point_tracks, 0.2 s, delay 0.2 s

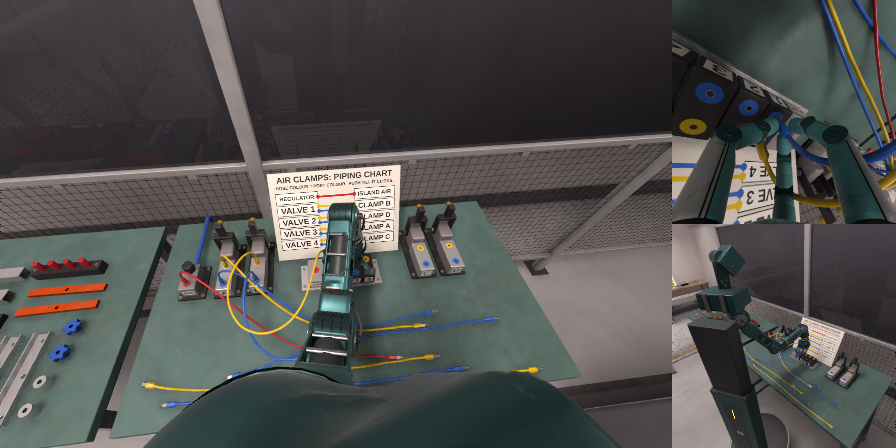R -16 139 817, -42 65 64, -88 -11 -46, 12, tips 0 -16 153, 13 7 153, -10 6 153. Base. Head -34 51. Camera 809, 0 -63 -78
0: (347.3, 245.4, 0.740)
1: (334.3, 268.9, 0.824)
2: (325.0, 268.6, 0.809)
3: (0.000, -0.016, 0.153)
4: (0.013, 0.007, 0.153)
5: (-0.010, 0.006, 0.153)
base: (0.000, 0.000, 0.000)
head: (-0.593, 0.889)

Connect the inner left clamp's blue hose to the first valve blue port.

0: (346.4, 248.5, 0.753)
1: (334.6, 271.5, 0.838)
2: (323.6, 271.2, 0.821)
3: (0.000, 0.014, 0.133)
4: (-0.023, -0.013, 0.122)
5: (0.024, -0.014, 0.121)
